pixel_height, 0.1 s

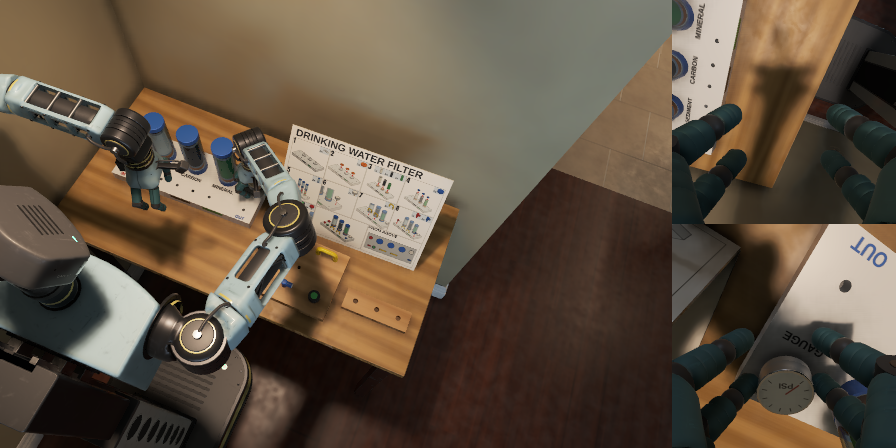R -127 1260 680, 0 100 0, -98 0 -19, 38, tips 19 -28 131, 19 26 131, -19 28 131, -19 -27 132. L -317 1011 528, 1 100 0, -4 0 -100, 56, tips 19 36 130, 19 -36 131, -19 -36 131, -19 36 131. Base. Camera 1322, 7 91 42, 100 -8 0

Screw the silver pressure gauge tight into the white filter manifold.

R257186062500480500510t500495500i500506500m500501499r500496498 L156190311500500500501t500501500i500499500m500500500r500500500 B500500500
